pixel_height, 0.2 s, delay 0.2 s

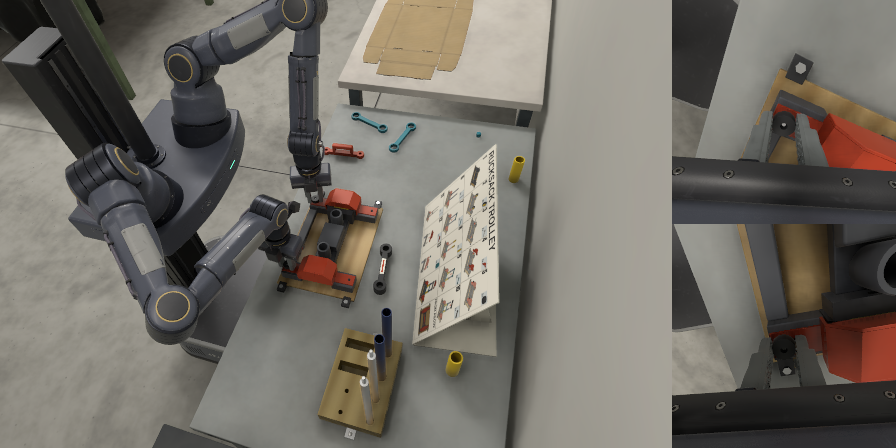R -232 1044 652, 1 100 0, 92 -1 -38, 22. L -162 1044 873, -1 100 0, 100 1 4, 22. Base. Camera 1095, -8 80 59, 100 10 0

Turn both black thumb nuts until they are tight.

R286262051500500500511 L315197051500499499511 B500500500
